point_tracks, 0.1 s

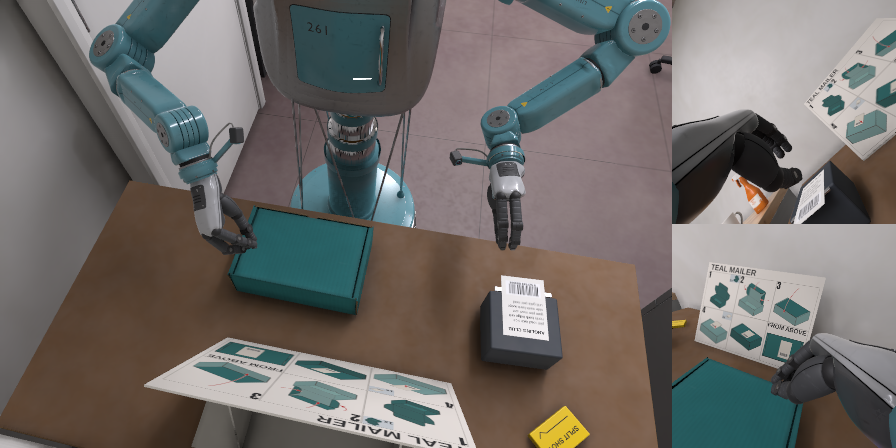R -155 30 848, 58 53 62, -22 83 -51, 0, tips 15 41 124, 21 51 126, 4 51 125. L 290 27 823, 3 99 12, 13 -12 98, 28, tips 15 -26 125, 21 -68 125, 4 -68 126. Base. Camera 878, -3 -53 -85
0: (197.4, 202.5, 0.774)
1: (249.9, 235.2, 0.853)
2: (246.4, 244.7, 0.843)
3: (0.015, 0.041, 0.124)
4: (0.021, 0.051, 0.126)
5: (0.004, 0.051, 0.125)
10: (503.4, 169.2, 0.809)
11: (499.3, 236.7, 0.846)
12: (505.3, 240.9, 0.799)
13: (0.015, -0.026, 0.125)
14: (0.021, -0.068, 0.125)
15: (0.004, -0.068, 0.126)
base: (0.000, 0.000, 0.000)

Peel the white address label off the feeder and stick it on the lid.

0: (197.4, 202.5, 0.774)
1: (249.9, 235.2, 0.853)
2: (246.4, 244.8, 0.843)
3: (0.016, 0.054, 0.119)
4: (0.020, 0.041, 0.122)
5: (0.004, 0.046, 0.123)
10: (519.2, 174.4, 0.805)
11: (522.7, 242.7, 0.835)
12: (530.9, 245.8, 0.788)
13: (0.015, -0.025, 0.125)
15: (0.004, -0.068, 0.125)
